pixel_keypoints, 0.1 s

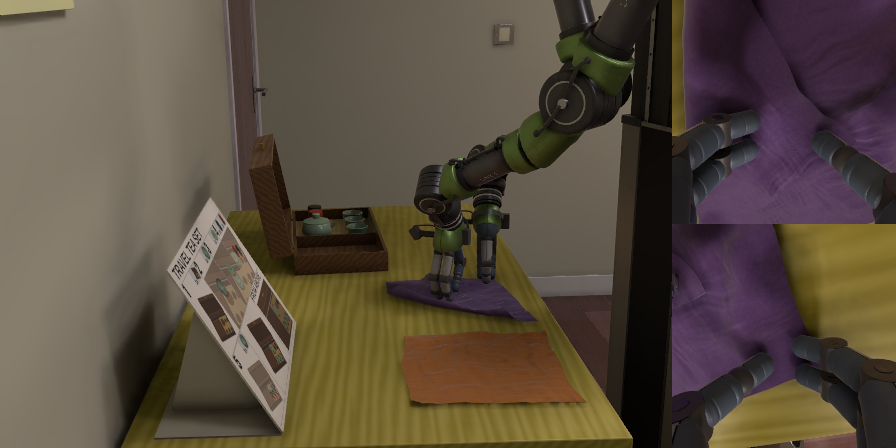R 319 107 1779, 3 97 23, 17 -23 96, 13, tips 0 -16 145, 12 14 146, -12 15 146. L 231 133 1700, 3 96 28, 51 -25 82, 37, tips 0 29 145, 12 -25 146, -12 -26 146. Base. Camera 619, -3 -96 -27

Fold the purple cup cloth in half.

R649495501648580498648572502t500500500i500505502m500504502 L610513497613595491607602503t500484496i500512497m500512497 B500500500
